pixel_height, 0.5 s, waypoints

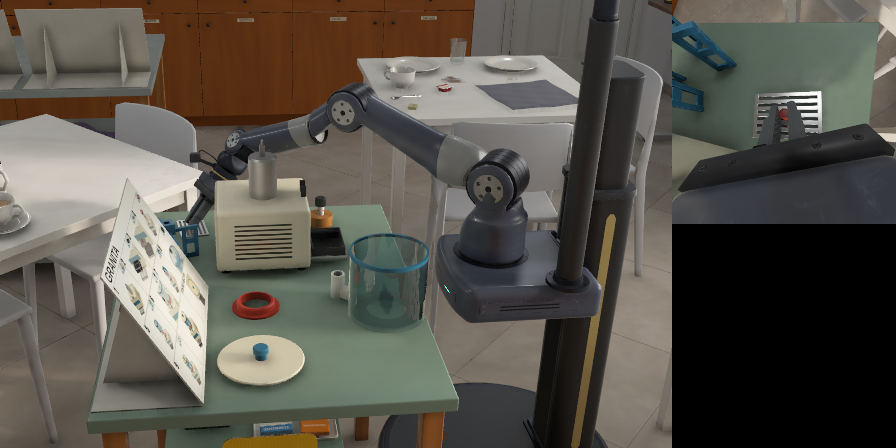R -343 930 1981, -55 77 -33, -51 0 86, 12. Base. Camera 951, 1 43 90, 100 -1 0

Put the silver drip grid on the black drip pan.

R197146218500502500488 B500500500
